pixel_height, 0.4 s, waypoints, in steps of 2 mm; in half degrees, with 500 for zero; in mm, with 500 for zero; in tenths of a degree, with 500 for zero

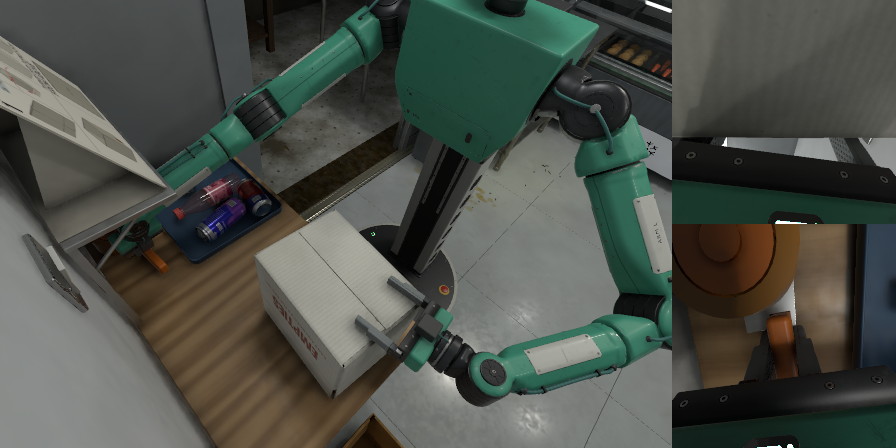R -451 846 526, -22 96 18, 64 1 76, 22. L 130 593 278, -78 2 63, -63 0 -78, 94. Base. Camera 1667, 7 79 60, 100 -9 0

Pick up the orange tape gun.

R140247414495500505478 L377304531498500499500 B500500500
